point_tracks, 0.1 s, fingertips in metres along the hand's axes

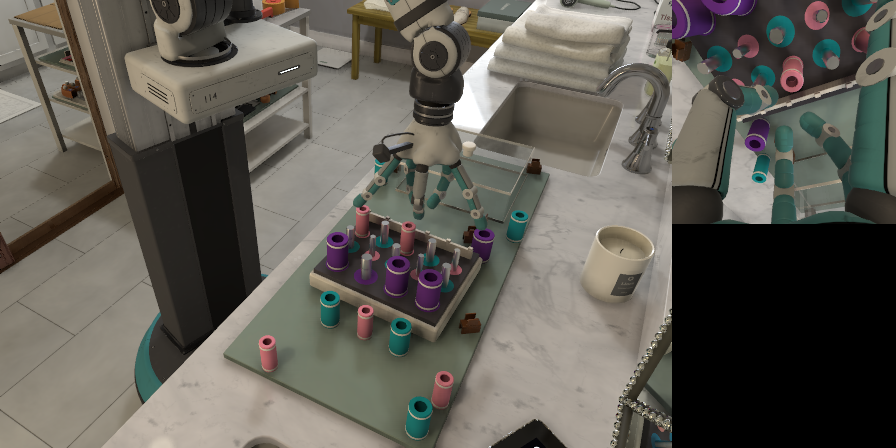R 142 -32 883, -2 84 53, 31 -50 81, 30, tips 0 -22 146, 99 -33 140, 14 19 146, -14 19 147, -99 -32 140. Base. Camera 672, 0 -78 -62
0: (429.2, 136.1, 0.819)
1: (418.0, 210.9, 0.863)
2: (423.5, 196.6, 0.903)
3 thumb: (0.000, -0.022, 0.146)
4 index: (0.099, -0.033, 0.140)
5 middle: (0.014, 0.019, 0.146)
6 ring: (-0.014, 0.019, 0.147)
7 little: (-0.099, -0.032, 0.140)
base: (0.000, 0.000, 0.000)

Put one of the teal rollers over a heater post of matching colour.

0: (457.8, 127.6, 0.825)
1: (441.9, 202.6, 0.869)
2: (452.3, 186.8, 0.914)
3 thumb: (0.000, -0.028, 0.146)
4 index: (0.109, -0.035, 0.132)
5 middle: (0.017, 0.022, 0.146)
6 ring: (-0.016, 0.023, 0.146)
7 little: (-0.111, -0.036, 0.131)
